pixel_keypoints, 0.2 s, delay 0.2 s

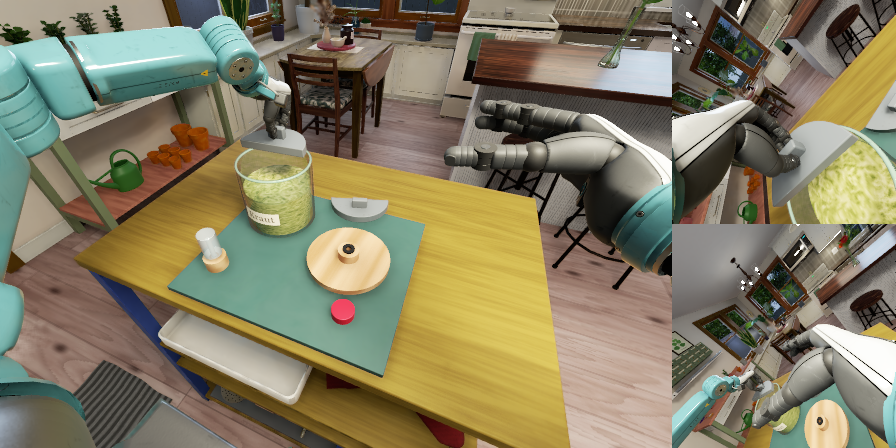R 133 -86 278, -83 -32 45, 55 -54 64, 96, tips 15 -12 123, 21 106 124, 4 106 125. L -130 -211 657, -11 60 80, -36 72 -59, 11, tips 15 -29 124, 22 -55 125, 5 -56 125. Camera 531, 0 -74 -68

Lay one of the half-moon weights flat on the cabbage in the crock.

R806403497622398497653334497 L440283520441364523445357513t501486496i499508496m500506497
